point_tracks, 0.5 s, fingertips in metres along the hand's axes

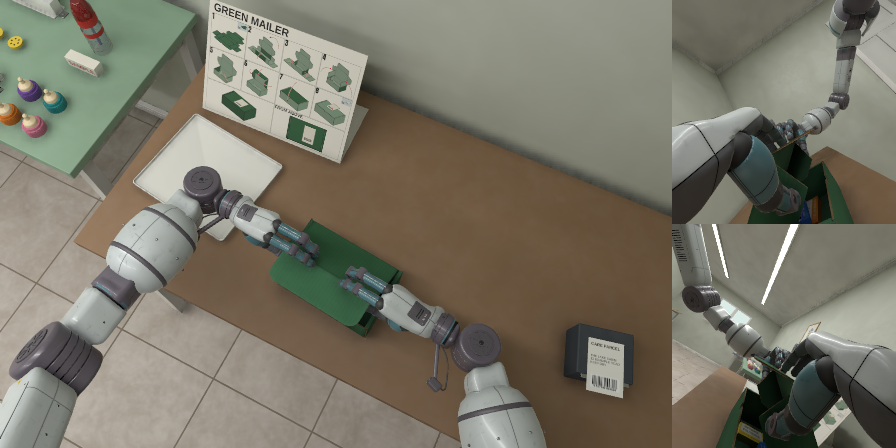R 52 149 1130, -66 -16 74, -51 -62 -59, 81, tips 22 8 154, 29 109 155, 6 109 154. L -83 71 1170, 69 60 40, -53 4 85, 76, tips 20 -11 153, 30 -109 154, 6 -105 154. Base. Camera 1260, 0 -40 -92
0: (402.9, 310.4, 1.042)
1: (371.1, 307.1, 1.160)
2: (347.8, 280.8, 1.100)
3 thumb: (0.022, 0.008, 0.154)
4 index: (0.029, 0.109, 0.155)
5 middle: (0.006, 0.109, 0.154)
10: (254.6, 222.7, 1.121)
11: (286.4, 255.5, 1.211)
12: (307.2, 256.0, 1.129)
13 thumb: (0.020, -0.011, 0.153)
14 index: (0.030, -0.109, 0.154)
15 middle: (0.006, -0.105, 0.154)
base: (0.000, 0.000, 0.000)

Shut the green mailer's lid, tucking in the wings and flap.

0: (405.4, 311.7, 1.042)
1: (372.9, 308.3, 1.159)
2: (350.2, 282.8, 1.101)
3 thumb: (0.022, 0.010, 0.153)
10: (252.4, 221.1, 1.122)
11: (283.9, 254.2, 1.212)
12: (304.7, 254.9, 1.131)
13 thumb: (0.021, -0.010, 0.154)
14 index: (0.030, -0.107, 0.155)
15 middle: (0.006, -0.106, 0.154)
